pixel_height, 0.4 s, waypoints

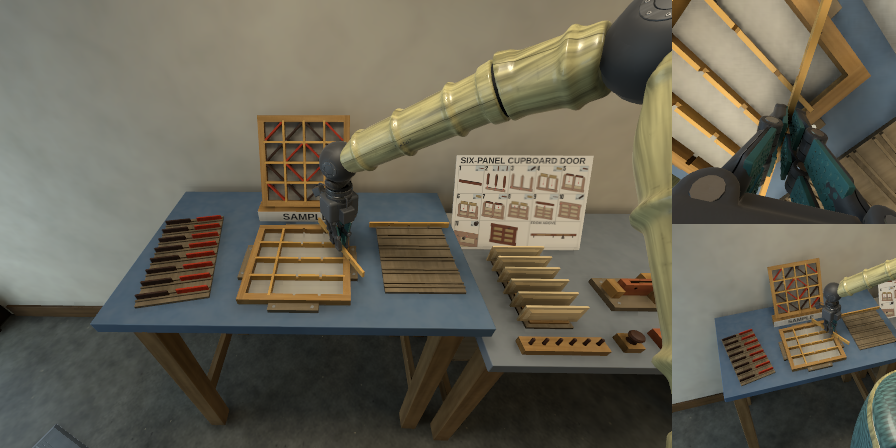R 6 539 573, 0 100 0, 88 0 48, 5. Base. Camera 604, 0 64 76, 100 0 0

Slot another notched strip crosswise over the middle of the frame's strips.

R315244065500534501495 B500500500
